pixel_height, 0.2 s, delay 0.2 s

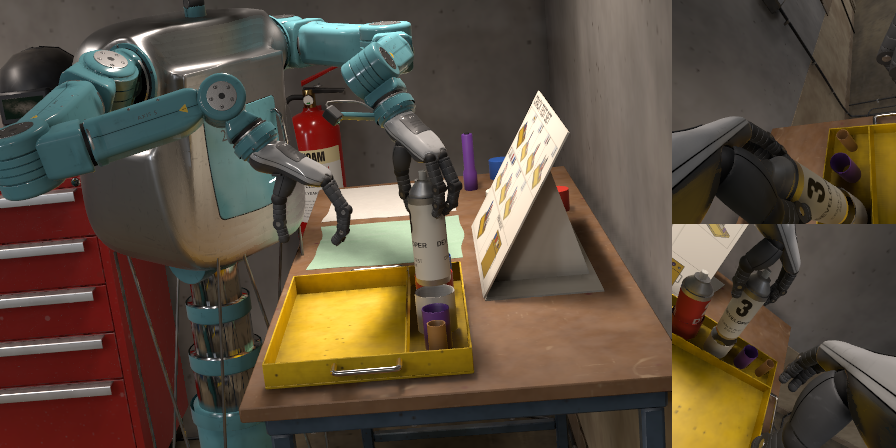R -81 394 1396, -2 100 -1, 95 1 -32, 67, tips 15 6 125, 21 87 126, 4 87 125. L 86 395 1477, 0 100 0, -66 0 75, 44, tips 14 -15 124, 21 -74 125, 3 -74 125. Base. Camera 595, -3 27 96, 99 12 0

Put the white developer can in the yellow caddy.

R310232201t500500500i500500500 L425211192501501500486t502467491i499522494m501514496 B500500500
